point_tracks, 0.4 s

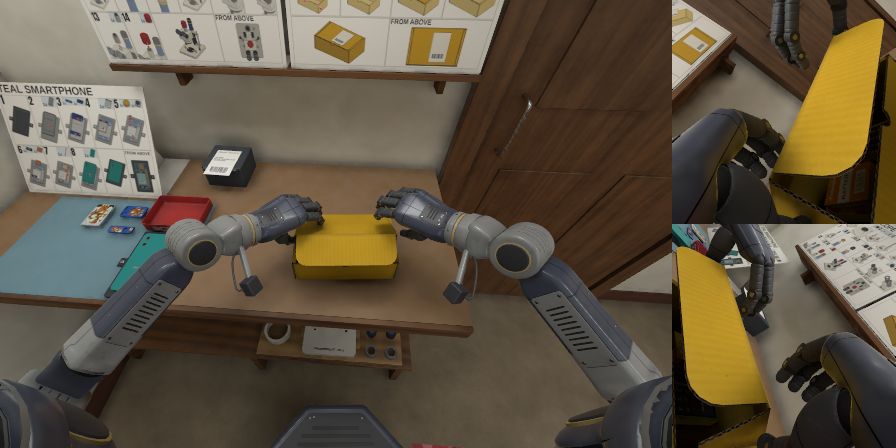R 119 -1 578, -24 10 97, -78 -61 -13, 50, tips 14 14 125, 22 79 126, 4 78 125, -13 74 121, -27 76 109. L -65 12 607, 29 19 94, -77 63 11, 54, tips 14 -10 125, 21 -80 125, 4 -78 125, -12 -74 122, -28 -76 110. Base. Head 0 50. Camera 586, 0 -64 -77
0: (423.1, 215.6, 0.462)
1: (404.3, 232.6, 0.582)
2: (379.2, 212.3, 0.573)
3: (0.014, 0.014, 0.125)
4: (0.022, 0.079, 0.126)
5: (0.004, 0.078, 0.125)
6: (-0.013, 0.074, 0.121)
7: (-0.027, 0.076, 0.109)
10: (278.9, 216.6, 0.495)
11: (292.6, 238.9, 0.611)
12: (318.1, 217.7, 0.603)
13: (0.014, -0.010, 0.125)
14: (0.021, -0.080, 0.125)
15: (0.004, -0.078, 0.125)
16: (-0.012, -0.074, 0.122)
17: (-0.028, -0.076, 0.110)
base: (0.000, 0.000, 0.000)
head: (-0.001, 0.871)

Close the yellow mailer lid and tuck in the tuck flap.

0: (428.4, 201.2, 0.409)
1: (417.5, 243.7, 0.519)
2: (377.6, 201.7, 0.528)
3: (0.015, -0.006, 0.125)
4: (0.021, 0.099, 0.126)
5: (0.004, 0.099, 0.125)
6: (-0.013, 0.097, 0.121)
7: (-0.027, 0.097, 0.106)
10: (277.9, 203.0, 0.522)
11: (291.7, 239.5, 0.625)
12: (320.0, 213.6, 0.625)
13: (0.015, -0.005, 0.125)
14: (0.021, -0.087, 0.125)
15: (0.004, -0.086, 0.125)
16: (-0.012, -0.088, 0.122)
17: (-0.027, -0.085, 0.110)
